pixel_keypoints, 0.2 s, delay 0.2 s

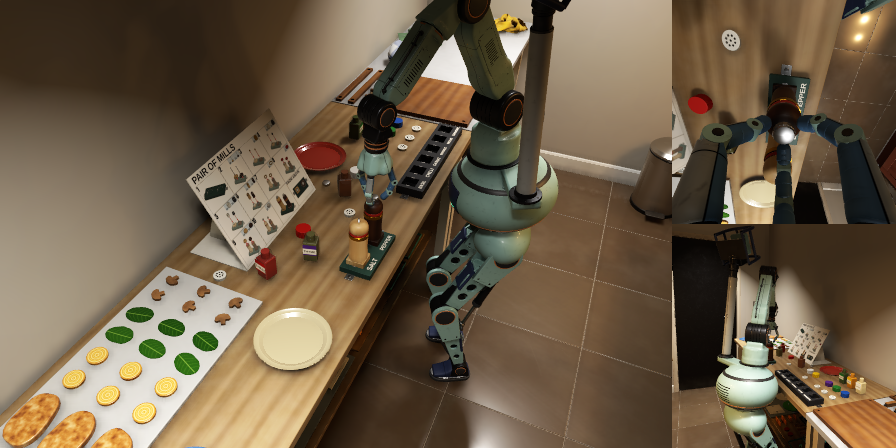R 103 -76 1559, 1 78 62, 65 46 -60, 34, tips 0 -25 146, 22 13 146, -22 12 146. Base. Camera 1088, -1 -78 -63

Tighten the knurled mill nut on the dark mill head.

R538401500525458489548456511t500500500i500499500m500500500 B500500500
